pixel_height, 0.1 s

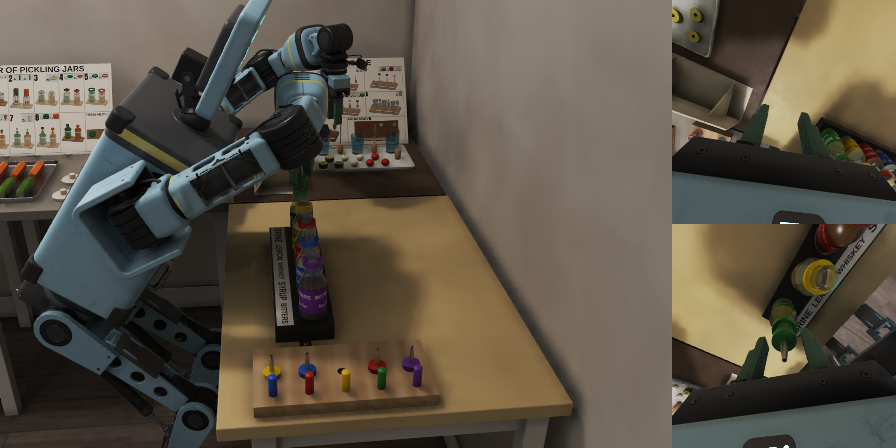R -78 658 1532, -1 100 -1, -62 -1 -79, 46. L 1 601 1788, 0 100 -1, 33 -1 -94, 42. Base. Camera 861, 0 46 89, 100 -1 0

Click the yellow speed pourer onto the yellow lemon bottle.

R300166223 L334116260 B500500500
